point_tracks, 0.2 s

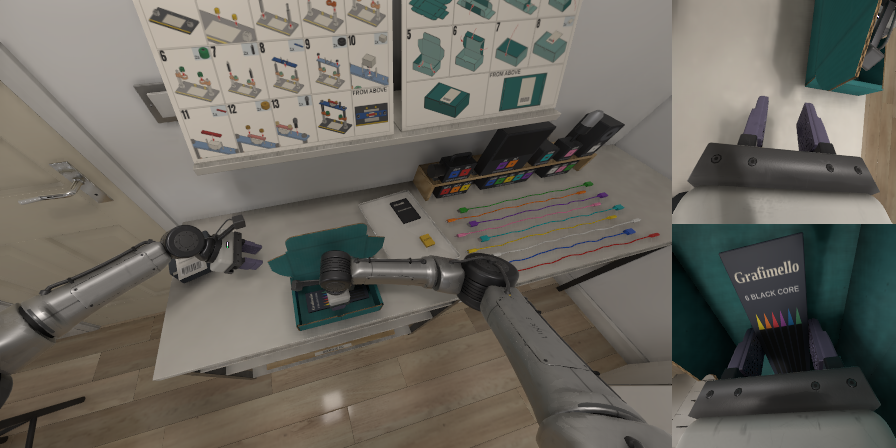R -1 208 655, 0 59 81, -24 -79 57, 55. L -221 89 612, 69 28 67, 24 79 -57, 38. Base. Head -14 54. Camera 670, 0 -59 -81
0: (334.6, 278.5, 0.557)
1: (337.8, 307.1, 0.633)
2: (331.6, 282.3, 0.676)
10: (207.1, 246.5, 0.531)
11: (254.4, 265.2, 0.595)
12: (253.8, 246.8, 0.628)
base: (0.000, 0.000, 0.000)
head: (-0.243, 0.944)

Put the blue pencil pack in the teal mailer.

0: (334.7, 278.7, 0.558)
1: (338.4, 309.9, 0.630)
2: (331.0, 280.1, 0.681)
10: (207.0, 246.7, 0.531)
11: (254.3, 265.4, 0.595)
12: (253.7, 247.0, 0.628)
